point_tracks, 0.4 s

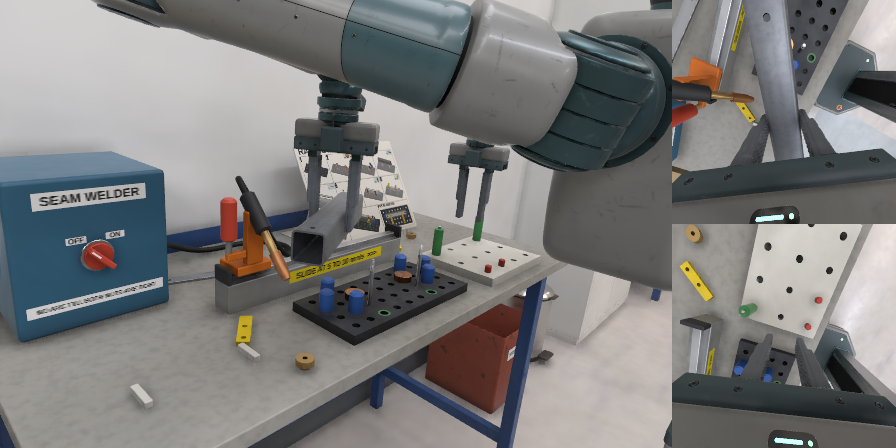R 324 -23 1161, -6 96 28, 81 21 -54, 40. L -8 -4 803, -7 96 27, 97 13 -21, 50. Base. Camera 444, 6 -96 -28
0: (476.0, 164.3, 1.127)
1: (457.1, 211.0, 1.177)
2: (480.8, 216.0, 1.145)
10: (335.1, 148.8, 0.771)
11: (350.7, 223.2, 0.796)
12: (310.3, 218.0, 0.811)
base: (0.000, 0.000, 0.000)

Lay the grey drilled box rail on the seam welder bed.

0: (476.3, 164.4, 1.127)
1: (457.4, 211.1, 1.177)
2: (481.1, 216.1, 1.145)
10: (369.3, 144.7, 0.870)
11: (378.2, 211.5, 0.889)
12: (350.3, 205.7, 0.918)
